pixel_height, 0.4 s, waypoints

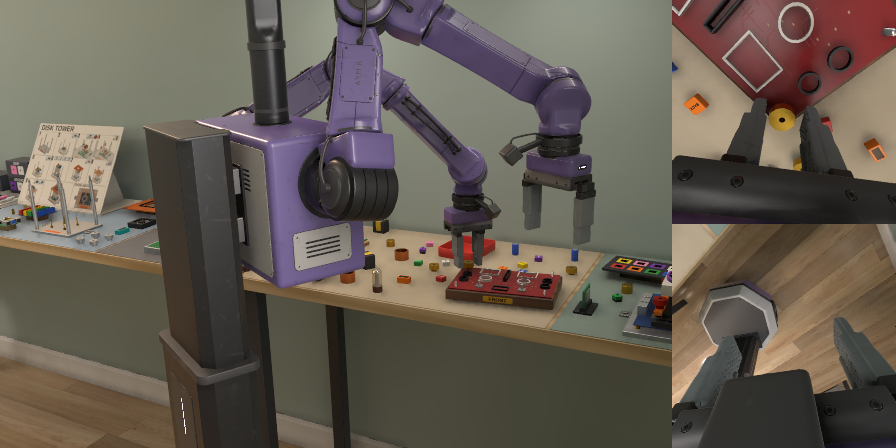R 335 356 1144, 0 100 0, 51 0 -86, 94. L 264 550 1565, 0 100 0, -96 0 -27, 35. Base. Camera 600, -1 28 96, 100 5 0

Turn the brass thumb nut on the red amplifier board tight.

R555227244 L467259049500599500465 B500500500
